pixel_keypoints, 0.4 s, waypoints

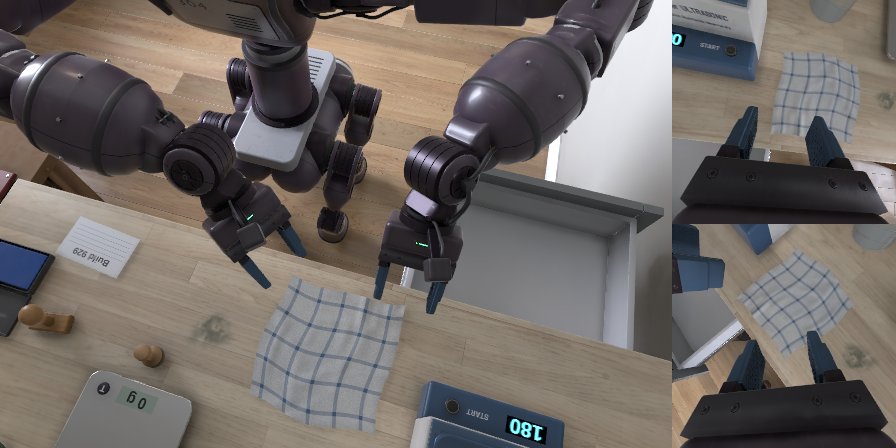R -80 52 616, 48 75 46, -73 63 -26, 53. L 95 92 602, -18 89 41, -96 -25 13, 60. Camera 1625, -2 -42 -91

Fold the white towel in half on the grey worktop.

R419511648470583627449610643 L576535653542628638569641646
